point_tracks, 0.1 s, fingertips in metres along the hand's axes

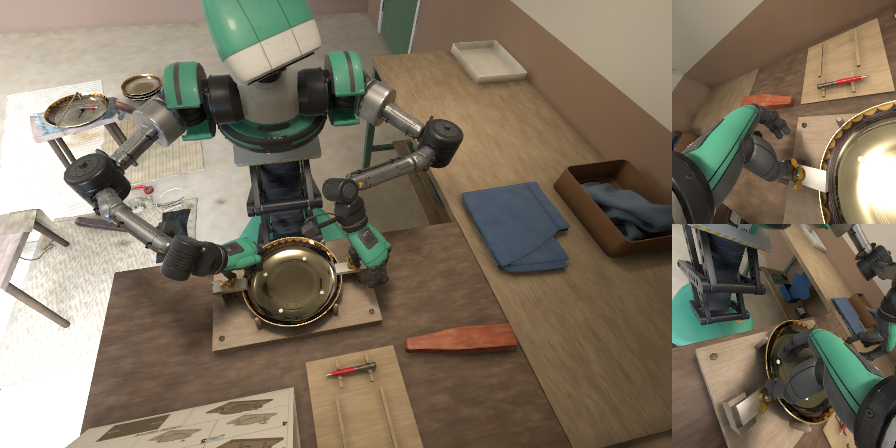R -215 106 807, -3 60 80, 67 -58 46, 39, tips 23 19 124, 24 73 126, 6 73 125, -10 40 66, -21 39 59. L 66 117 807, -2 61 80, -70 -58 42, 39, tips 6 -19 123, 23 -73 126, 6 -73 125, -10 -41 66, -22 -39 59. Base. Camera 796, 2 -60 -80
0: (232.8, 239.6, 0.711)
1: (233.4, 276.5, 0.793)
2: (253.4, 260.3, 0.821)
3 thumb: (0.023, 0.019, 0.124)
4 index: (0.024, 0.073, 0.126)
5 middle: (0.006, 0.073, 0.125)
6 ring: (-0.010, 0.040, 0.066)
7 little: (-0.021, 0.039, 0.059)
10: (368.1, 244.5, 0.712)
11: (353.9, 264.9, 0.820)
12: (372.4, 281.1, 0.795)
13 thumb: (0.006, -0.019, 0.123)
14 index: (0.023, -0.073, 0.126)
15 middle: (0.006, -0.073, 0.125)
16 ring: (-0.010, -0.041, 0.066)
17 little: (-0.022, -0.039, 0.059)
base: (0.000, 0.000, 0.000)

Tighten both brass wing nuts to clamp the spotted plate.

0: (231.8, 238.5, 0.693)
1: (234.3, 276.4, 0.775)
2: (251.3, 259.9, 0.802)
3 thumb: (0.015, 0.023, 0.124)
4 index: (0.024, 0.071, 0.126)
10: (364.4, 241.3, 0.697)
11: (350.7, 264.0, 0.803)
12: (368.9, 277.3, 0.783)
13 thumb: (0.015, -0.024, 0.124)
14 index: (0.023, -0.071, 0.126)
15 middle: (0.006, -0.072, 0.125)
17 little: (-0.021, -0.039, 0.059)
